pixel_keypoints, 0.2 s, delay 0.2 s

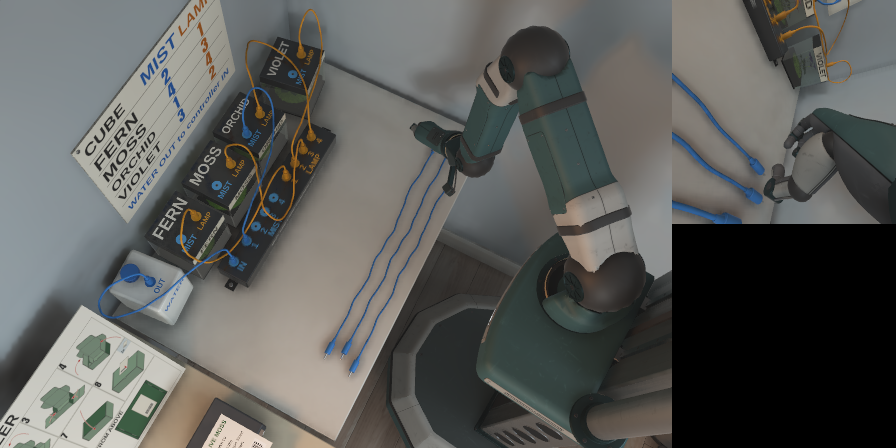R 232 -201 1495, 23 -7 97, -79 -59 15, 18, tips 17 23 106, 17 67 108, 6 43 74. Base. Camera 1361, 2 -37 -93

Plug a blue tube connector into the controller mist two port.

R593370504604383504593371504t500504500i500498499m500500500 B500500500
